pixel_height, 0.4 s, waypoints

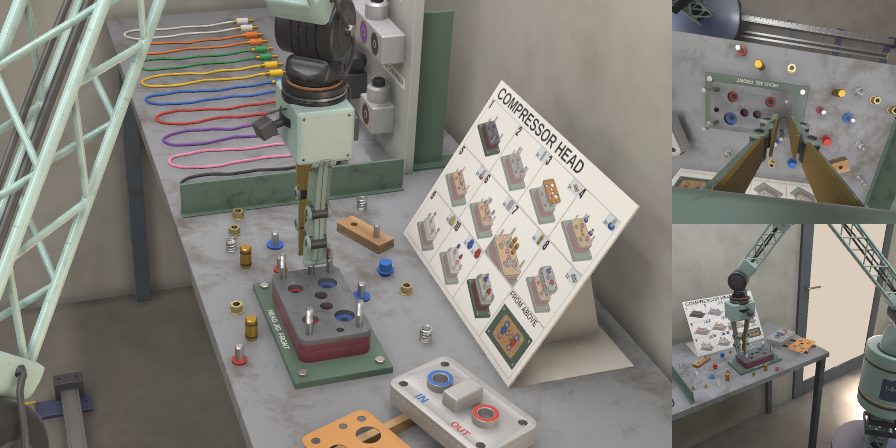R -14 831 1365, 0 100 0, -29 0 96, 20. Base. Camera 930, 1 50 86, 100 -3 0

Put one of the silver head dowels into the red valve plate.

R311244099500500500480
